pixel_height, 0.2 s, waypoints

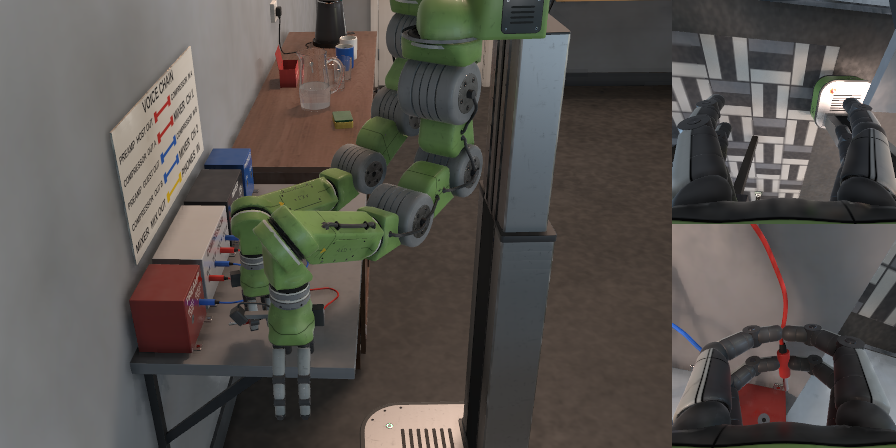R -185 914 1229, -1 100 0, 27 0 -96, 0, tips 19 -8 130, 18 5 130, -18 11 129, -18 -12 129. L -84 752 866, 0 100 0, 1 0 100, 126, tips 18 74 147, 18 -74 147, -18 -74 147, -18 74 147. Base. Camera 962, -1 48 88, 100 3 0

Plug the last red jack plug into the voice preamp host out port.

R246312078500528499501t499517486i500475479m500476483r500525483 L295376210500500500500 B500500500
